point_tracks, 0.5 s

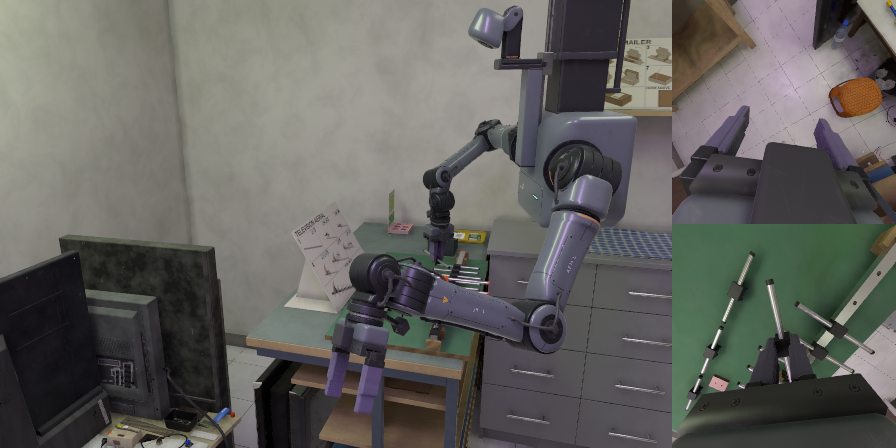R 355 117 1912, -2 93 36, 92 -12 37, 19. L 20 286 896, -22 97 -14, -46 2 89, 94. Base. Camera 769, -2 -96 -28
0: (438.5, 224.4, 1.869)
1: (430.9, 256.9, 1.905)
2: (440.3, 255.3, 1.919)
10: (362.8, 324.0, 0.913)
11: (331.7, 387.4, 0.947)
12: (364.7, 405.4, 0.845)
base: (0.000, 0.000, 0.000)

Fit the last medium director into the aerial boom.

0: (464.0, 221.7, 1.933)
1: (456.0, 253.0, 1.967)
2: (457.3, 251.3, 1.984)
10: (362.8, 323.9, 0.913)
11: (331.7, 387.3, 0.947)
12: (364.7, 405.2, 0.845)
